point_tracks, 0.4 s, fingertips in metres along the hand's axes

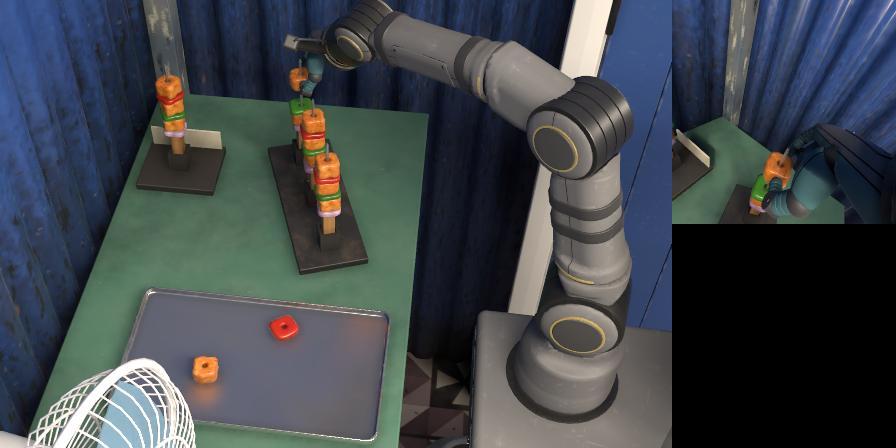R -48 -206 1369, -40 62 68, 1 -74 68, 15, tips 14 19 91, 14 57 92, 6 37 57. Base. Camera 1814, 0 -68 -74
0: (334.9, 16.4, 1.287)
1: (301.2, 87.8, 1.357)
2: (302.0, 72.4, 1.381)
3 thumb: (0.014, 0.019, 0.091)
4 index: (0.014, 0.057, 0.092)
5 middle: (0.006, 0.037, 0.057)
base: (0.000, 0.000, 0.000)

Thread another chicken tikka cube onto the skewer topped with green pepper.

0: (334.8, 36.6, 1.312)
1: (301.6, 106.2, 1.380)
2: (302.4, 89.9, 1.405)
3 thumb: (0.014, 0.017, 0.091)
4 index: (0.014, 0.058, 0.092)
